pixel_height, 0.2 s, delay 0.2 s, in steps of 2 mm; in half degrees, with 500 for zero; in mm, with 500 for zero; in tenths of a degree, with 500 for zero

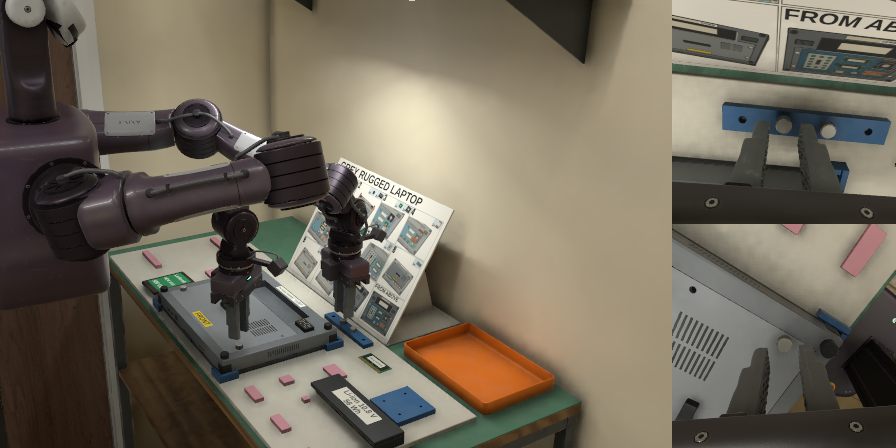R -169 695 1262, 0 100 0, -37 0 -93, 23. L 27 732 1417, 0 100 0, 54 0 -84, 23. Base. Camera 1564, 1 36 93, 100 -1 0

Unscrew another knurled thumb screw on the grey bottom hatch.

R238328434500526500500 L320291432500512500500 B500500500
